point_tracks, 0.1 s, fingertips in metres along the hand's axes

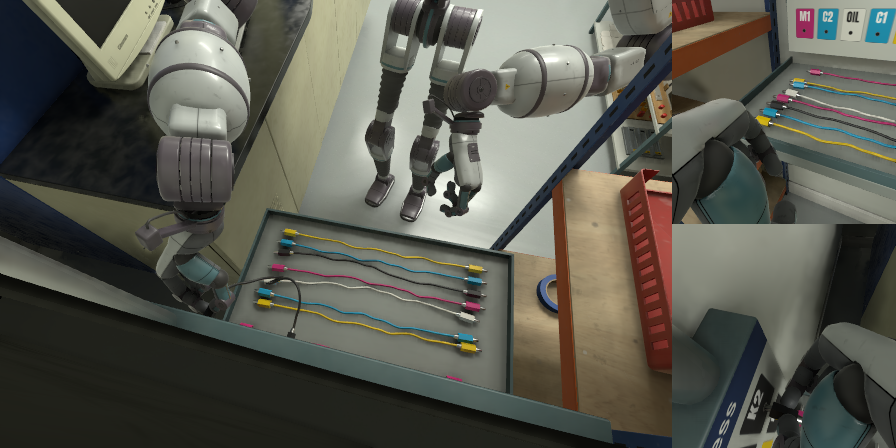R -203 143 552, 35 85 39, -84 10 54, 0, tips 22 43 133, 27 71 137, 9 56 78. L 241 -51 793, -34 61 71, -45 -77 45, 17, tips 24 -32 133, 25 -84 135, 9 -55 93. Base. Camera 1539, -7 -46 -88
0: (174.5, 249.8, 0.506)
1: (217.2, 309.0, 0.547)
2: (209.6, 308.5, 0.558)
3 thumb: (0.022, 0.043, 0.133)
4 index: (0.027, 0.071, 0.137)
5 middle: (0.009, 0.056, 0.078)
10: (466.5, 164.7, 0.708)
11: (430.9, 196.1, 0.801)
12: (439.9, 207.5, 0.785)
13 thumb: (0.024, -0.032, 0.133)
14 index: (0.025, -0.084, 0.135)
15 middle: (0.009, -0.055, 0.093)
base: (0.000, 0.000, 0.000)

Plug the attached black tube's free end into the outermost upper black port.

0: (172.3, 255.1, 0.502)
1: (215.5, 314.3, 0.543)
2: (207.9, 313.8, 0.554)
3 thumb: (0.029, 0.070, 0.117)
4 index: (0.033, 0.044, 0.118)
10: (466.2, 165.6, 0.708)
11: (430.7, 196.8, 0.802)
12: (439.7, 208.3, 0.785)
